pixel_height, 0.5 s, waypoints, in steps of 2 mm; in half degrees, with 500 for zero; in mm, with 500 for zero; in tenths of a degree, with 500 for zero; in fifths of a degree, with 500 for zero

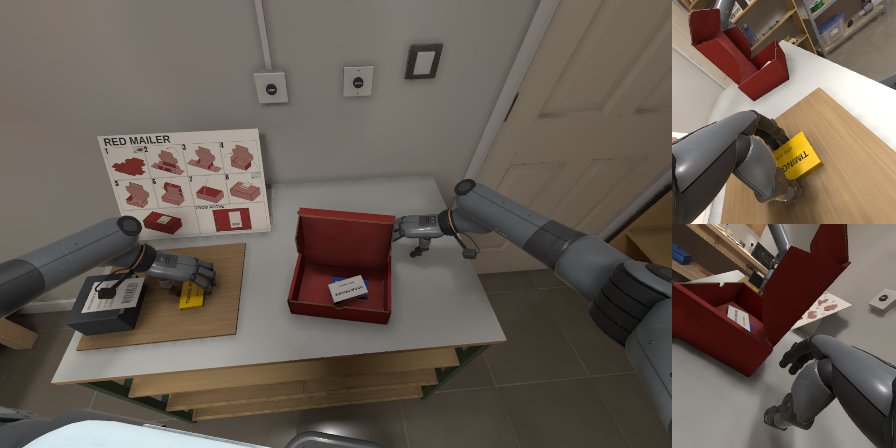R 176 659 468, -26 96 6, -94 -26 22, 62, tips 17 8 124, 27 86 125, 6 86 125, -16 86 121. L -367 689 360, 0 100 0, -98 0 -18, 59, tips 17 -11 124, 27 -85 125, 6 -86 124, -16 -89 121. Base. Head 9 50. Camera 1514, 0 76 64, 100 0 0

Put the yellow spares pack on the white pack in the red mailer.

R400248427500500500501t500500500i500500500m500500500r500500500 L192289412500500499503t500503500i500500499m500501500r500504500 B500500500 E500500
